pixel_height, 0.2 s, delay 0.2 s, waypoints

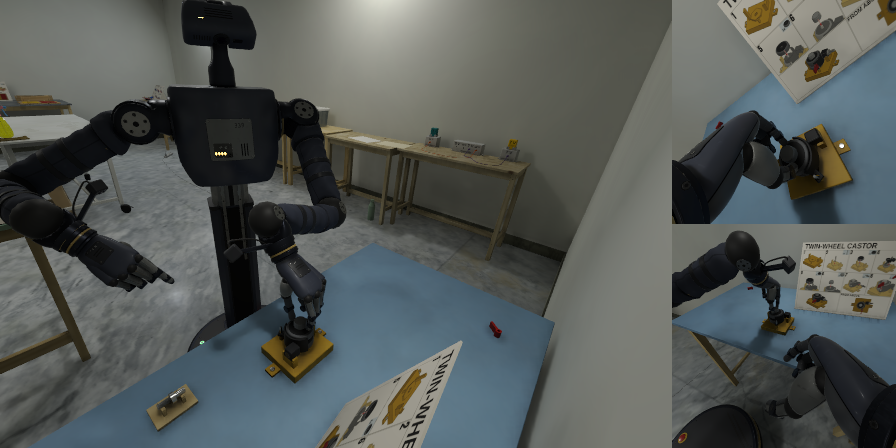R -371 403 544, 35 79 50, 82 0 -57, 45, tips 15 5 124, 15 88 125, 6 43 74, -10 40 66, -21 39 59. L -53 461 479, 0 100 -1, -81 0 58, 18, tips 15 -24 124, 15 -70 126, 7 -43 74, -10 -40 66, -21 -39 59. Base. Camera 549, 2 44 90, 100 -5 0

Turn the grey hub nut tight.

R157271146500501500501t500499500i500500500m500501499r500500500l501500500 L299319087501500500493t500495500i500506500m500500500l500500500 B500500500
